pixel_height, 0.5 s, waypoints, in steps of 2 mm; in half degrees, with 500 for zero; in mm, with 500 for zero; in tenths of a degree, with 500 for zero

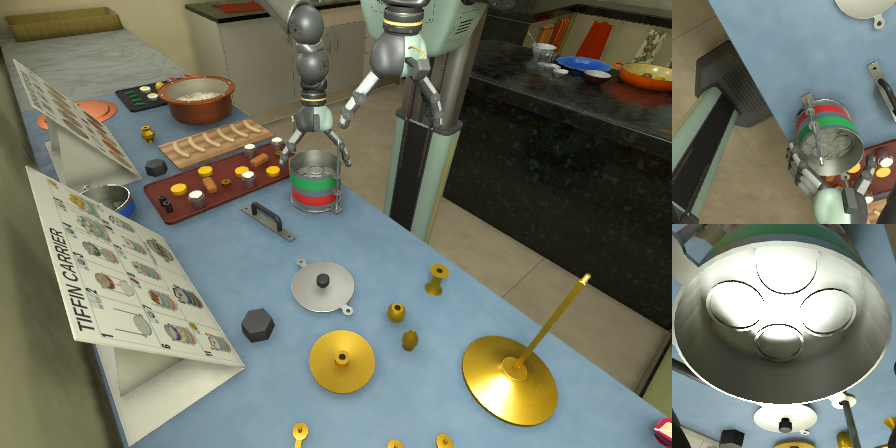R -45 480 783, 1 98 -18, 99 1 16, 126, tips 0 -86 139, 23 83 141, 0 84 141, -23 83 141. L 104 275 595, 0 100 1, -98 0 -18, 126, tips 0 86 139, 23 -84 140, 0 -84 140, -23 -84 140. Base. Camera 1456, 1 67 75, 100 -2 0

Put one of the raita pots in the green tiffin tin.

R314145511t500500500i500500500m500500500r500500500 L389119591500500500500t500500499i500499500m500500500r500500500
